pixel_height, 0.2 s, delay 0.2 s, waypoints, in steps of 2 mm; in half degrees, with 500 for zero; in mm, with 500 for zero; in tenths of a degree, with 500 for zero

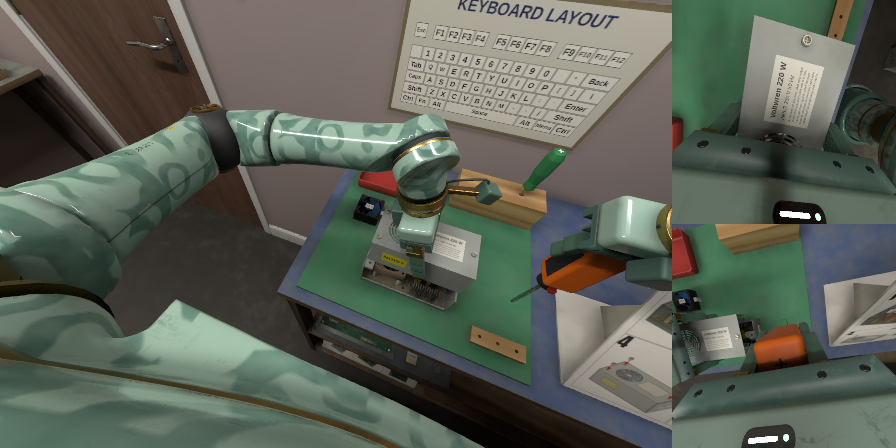R 324 299 156, 11 94 32, 94 1 -34, 42. L 162 410 225, 27 95 -13, -39 -1 -92, 88. Base. Camera 1348, 0 82 57, 100 0 0

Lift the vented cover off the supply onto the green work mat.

R582253524500499500490 L432230469501500499490 B500500501
